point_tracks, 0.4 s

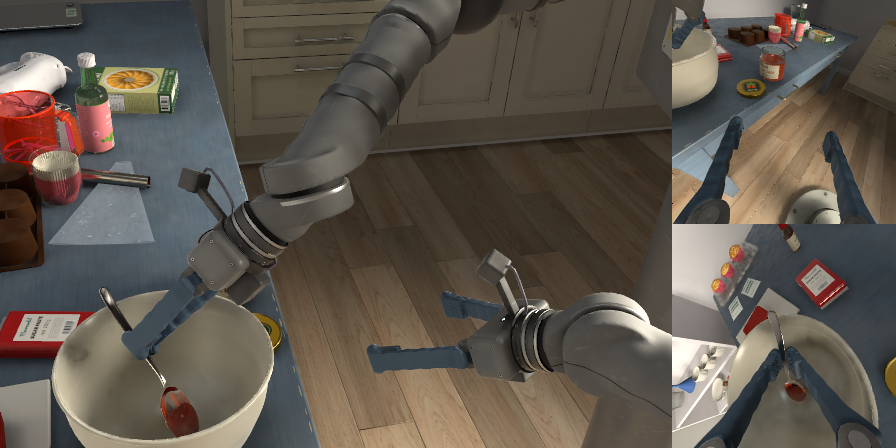R -207 125 831, -71 66 24, 26 -7 96, 7. L 97 128 925, -65 5 76, 69 -38 62, 124. Camera 694, 5 -83 -56
0: (218.2, 267.4, 0.802)
1: (136.1, 342.0, 0.818)
2: (148.6, 336.5, 0.844)
10: (496.9, 335.8, 0.835)
11: (451.4, 303.2, 0.970)
12: (376.3, 359.3, 0.881)

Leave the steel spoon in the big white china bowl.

0: (219.6, 284.5, 0.814)
1: (142.0, 359.8, 0.831)
2: (151.5, 355.8, 0.851)
10: (497.0, 336.1, 0.835)
11: (451.6, 303.2, 0.970)
12: (376.3, 359.4, 0.881)
